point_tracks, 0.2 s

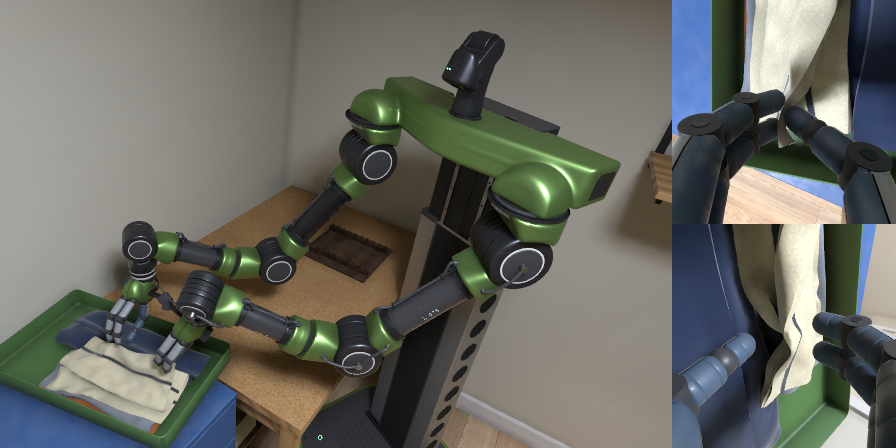R -506 267 1067, -28 94 -17, -17 -22 -96, 40, tips 0 -29 145, 12 28 147, -12 28 146. L -368 302 984, -57 78 26, 28 -11 95, 0, tips 0 8 147, 12 -8 148, -12 -7 148. Base. Camera 939, 13 -84 -52
0: (140.3, 286.2, 1.087)
1: (130.1, 334.8, 1.096)
2: (114.3, 335.3, 1.039)
3: (0.000, -0.029, 0.145)
4: (0.012, 0.028, 0.147)
5: (-0.012, 0.028, 0.146)
10: (194.2, 321.1, 0.953)
11: (170.1, 358.7, 0.994)
12: (164.3, 362.4, 0.975)
13: (0.000, 0.008, 0.147)
14: (0.012, -0.008, 0.148)
15: (-0.012, -0.007, 0.148)
base: (0.000, 0.000, 0.000)

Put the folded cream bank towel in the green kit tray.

0: (144.6, 285.3, 1.094)
1: (133.9, 334.4, 1.097)
2: (119.1, 333.9, 1.039)
3: (0.000, -0.030, 0.145)
4: (0.012, 0.029, 0.146)
10: (194.3, 320.8, 0.953)
11: (170.1, 358.5, 0.993)
12: (164.3, 362.2, 0.974)
13: (0.000, -0.019, 0.131)
14: (0.012, 0.015, 0.136)
15: (-0.012, 0.016, 0.136)
